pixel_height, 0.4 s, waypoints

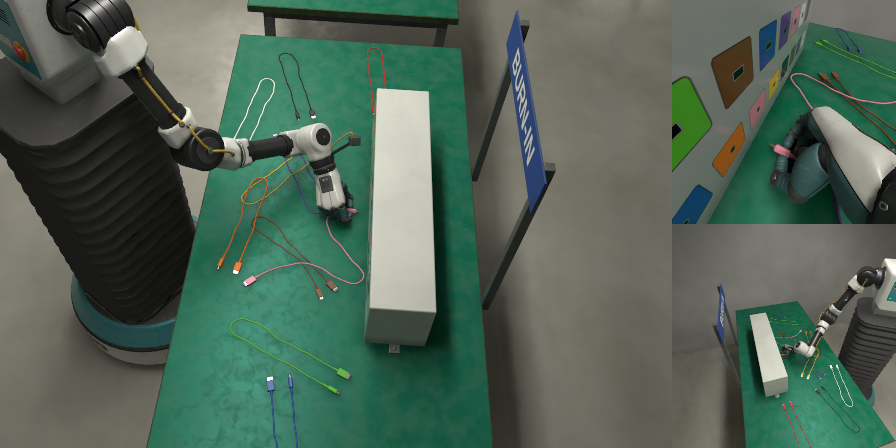R 82 1349 980, 47 88 -3, -6 0 -100, 4, tips 19 32 105, 18 59 106, 6 43 74, -10 40 66, -21 39 59. Base. Camera 1344, 3 82 57, 100 -3 0

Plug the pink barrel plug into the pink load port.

R350212000500500500496t501515493i503486493m500500495r500500496l501501495 B500500500
